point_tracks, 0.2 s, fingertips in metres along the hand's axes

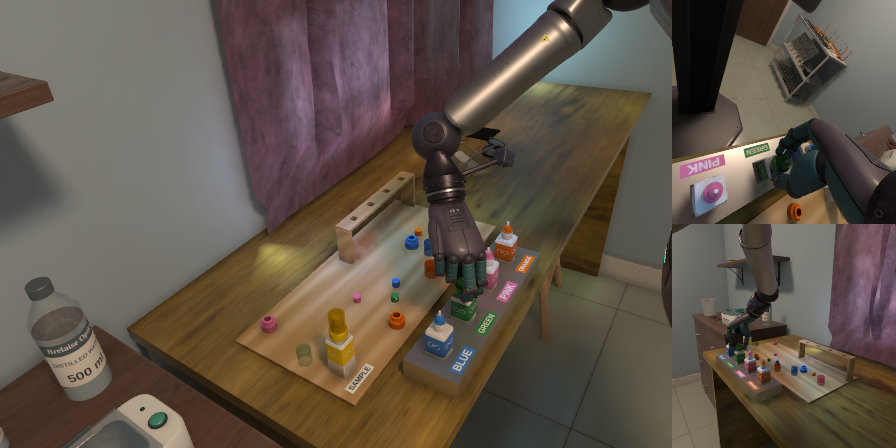R 203 97 808, 9 84 54, 13 53 -84, 22, tips 14 27 124, 24 63 125, 7 65 125, -10 43 56, -22 41 51. Base. Camera 635, -9 -84 -54
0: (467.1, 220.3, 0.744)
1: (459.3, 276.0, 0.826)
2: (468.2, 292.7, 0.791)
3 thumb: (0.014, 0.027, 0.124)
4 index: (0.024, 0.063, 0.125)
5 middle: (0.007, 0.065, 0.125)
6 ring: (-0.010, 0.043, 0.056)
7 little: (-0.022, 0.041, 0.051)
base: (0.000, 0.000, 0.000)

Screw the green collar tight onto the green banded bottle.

0: (467.6, 220.5, 0.744)
1: (454.0, 276.2, 0.828)
2: (474.7, 292.9, 0.789)
3 thumb: (0.014, 0.022, 0.124)
4 index: (0.024, 0.069, 0.125)
5 middle: (0.007, 0.071, 0.125)
6 ring: (-0.011, 0.042, 0.057)
7 little: (-0.022, 0.041, 0.052)
